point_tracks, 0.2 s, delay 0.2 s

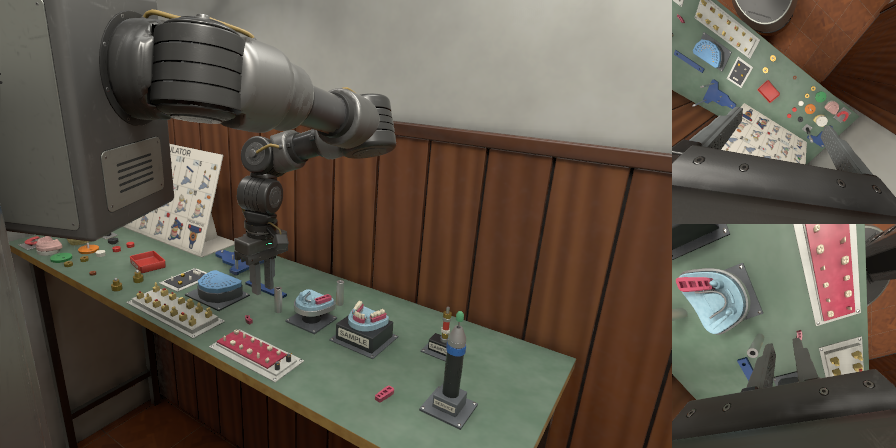R -161 136 1088, -2 94 34, -66 24 -71, 26. L -586 -272 1189, -2 94 34, -97 -10 21, 110. Base. Camera 587, 2 -94 -34
0: (260.4, 233.8, 1.048)
1: (269.6, 281.4, 1.105)
2: (253.8, 288.2, 1.072)
10: (83.5, 57.1, 1.149)
11: (67.6, 108.4, 1.203)
12: (114.6, 111.2, 1.176)
base: (0.000, 0.000, 0.000)

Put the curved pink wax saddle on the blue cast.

0: (244.9, 255.9, 1.062)
1: (256.7, 303.3, 1.113)
2: (237.0, 307.6, 1.093)
10: (83.6, 57.1, 1.149)
11: (67.7, 108.4, 1.203)
12: (114.7, 111.2, 1.176)
